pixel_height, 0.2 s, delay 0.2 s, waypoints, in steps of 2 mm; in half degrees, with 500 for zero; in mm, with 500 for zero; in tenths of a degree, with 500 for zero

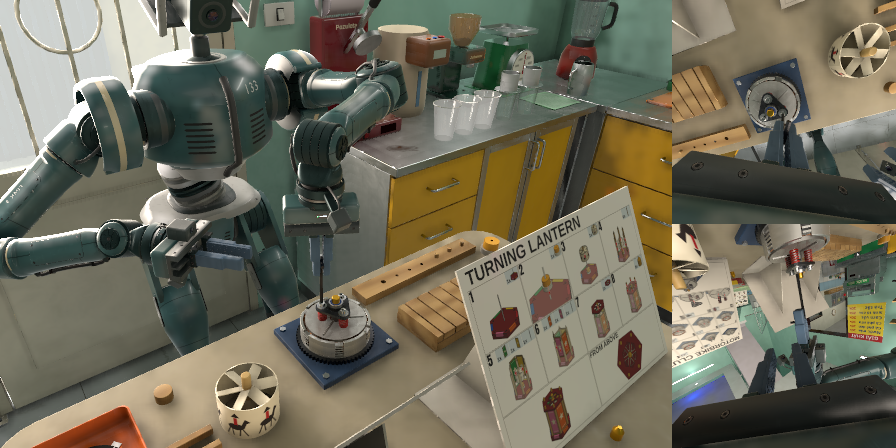R -146 443 648, 97 0 -25, 25 1 97, 22. L -20 466 656, 0 100 1, -99 0 -10, 5. Base. Camera 1456, 0 51 86, 100 -1 0

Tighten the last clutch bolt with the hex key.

R238257506500500501500 L325264495500390499495 B501500500
